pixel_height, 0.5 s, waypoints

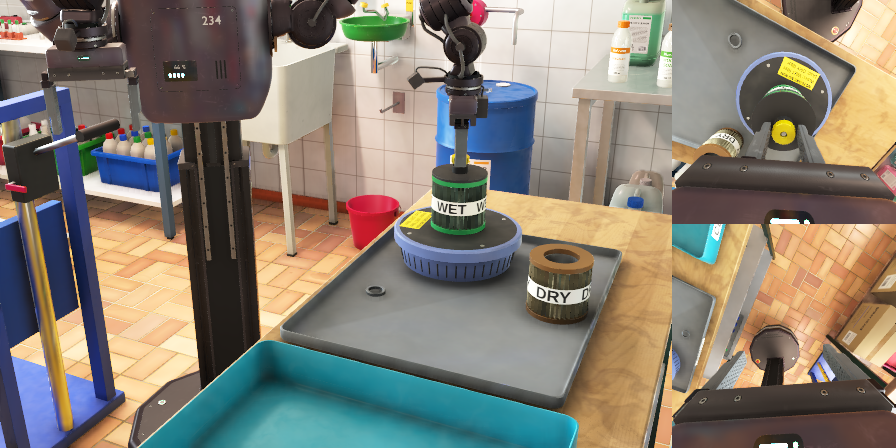R -380 309 1184, 0 100 0, -100 0 -9, 110. L 222 439 1390, 0 100 0, 13 0 99, 38. Base. Camera 660, -1 38 93, 100 2 0

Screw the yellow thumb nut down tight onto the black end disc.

R096123351500500500500 L459155221500476500503 B500500500
